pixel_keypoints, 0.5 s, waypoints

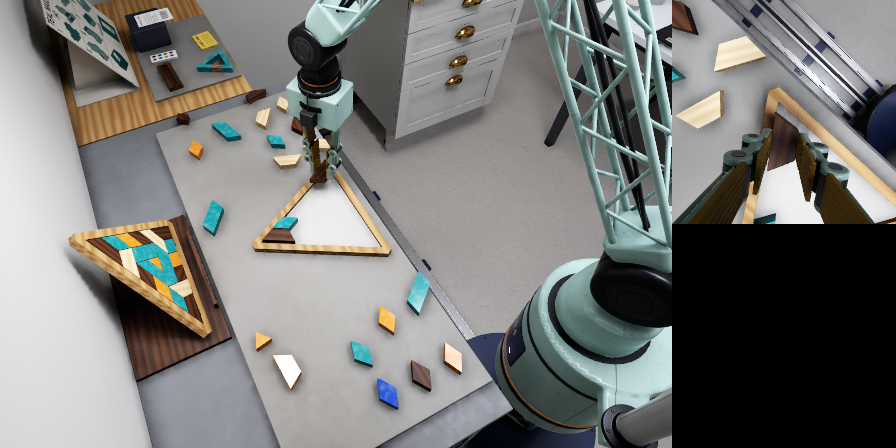R -31 -144 1136, 1 59 80, 88 38 -29, 32. Base. Camera 926, -1 -58 -81

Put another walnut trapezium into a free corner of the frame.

R486361507480409507495419508 B500500500
